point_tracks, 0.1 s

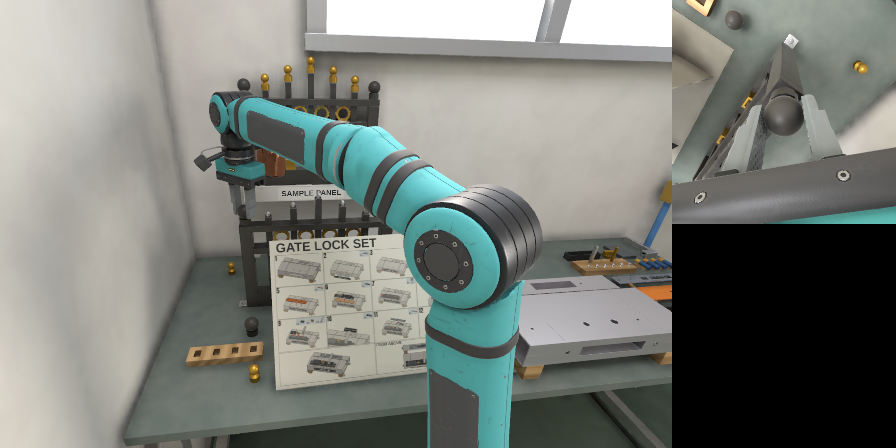R -217 -31 815, -3 90 44, -84 -26 47, 32. Base. Camera 615, 3 -90 -44
0: (238.5, 160.3, 0.762)
1: (251.3, 212.6, 0.802)
2: (235.4, 207.3, 0.827)
base: (0.000, 0.000, 0.000)

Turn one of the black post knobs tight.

0: (238.3, 160.4, 0.762)
1: (244.4, 213.6, 0.797)
2: (241.8, 206.6, 0.832)
